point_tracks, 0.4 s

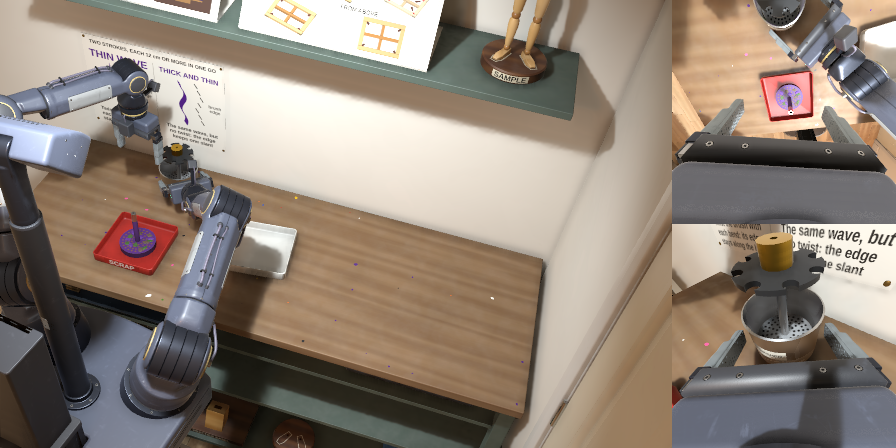R -441 -125 2113, -41 -34 85, 91 -24 34, 110. L -497 -187 1869, -8 69 72, 87 40 -29, 110. Base. Camera 1520, 8 -69 -72
0: (191.5, 191.9, 2.012)
1: (158.7, 184.3, 2.091)
2: (203.2, 174.3, 2.135)
10: (133.5, 111.5, 1.783)
11: (159.4, 159.0, 1.851)
12: (118.9, 139.9, 1.888)
base: (0.000, 0.000, 0.000)

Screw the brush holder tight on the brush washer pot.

0: (197.1, 194.0, 1.944)
1: (163.1, 186.1, 2.023)
2: (208.9, 175.7, 2.068)
10: (133.5, 111.5, 1.783)
11: (159.4, 158.9, 1.851)
12: (118.9, 139.9, 1.888)
